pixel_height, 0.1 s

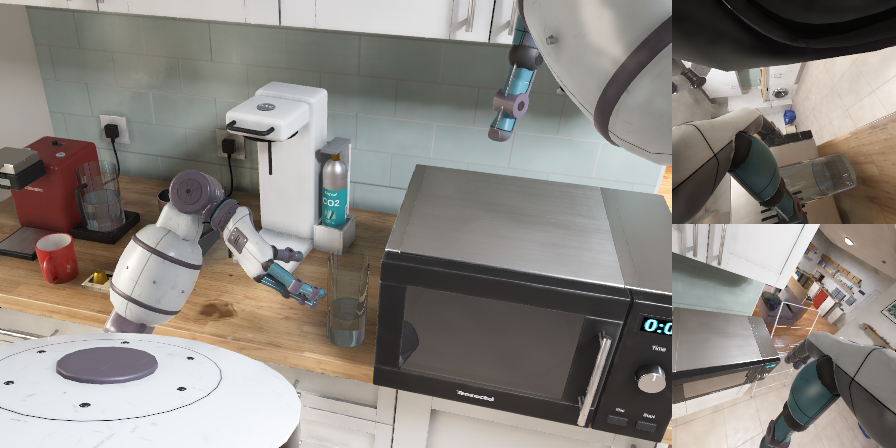R 222 199 572, 0 100 0, 86 0 50, 119, tips 21 -14 152, 30 130 154, 6 130 155. L -47 659 941, 82 53 22, -26 0 96, 119, tips 21 14 152, 30 -130 154, 6 -130 154. Camera 822, 1 50 87, 100 -2 0

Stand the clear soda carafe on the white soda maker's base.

R556111623 L309280152500500500496t500496501i500505501m500505500
